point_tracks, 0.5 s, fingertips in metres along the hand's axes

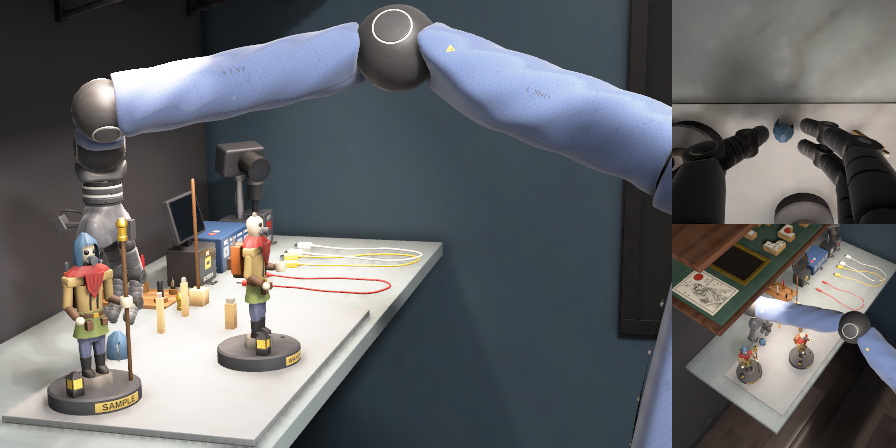R -348 141 1686, 2 98 20, 33 -19 92, 38, tips 0 -31 177, 15 30 178, -15 30 178. Base. Camera 548, -2 -98 -20
0: (104.7, 238.4, 1.662)
1: (99.6, 319.5, 1.659)
2: (119.3, 309.4, 1.713)
3 thumb: (0.000, -0.031, 0.177)
4 index: (0.015, 0.030, 0.178)
5 middle: (-0.015, 0.030, 0.178)
base: (0.000, 0.000, 0.000)

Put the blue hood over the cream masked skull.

0: (106.1, 259.7, 1.668)
1: (101.0, 340.5, 1.664)
2: (120.6, 329.8, 1.718)
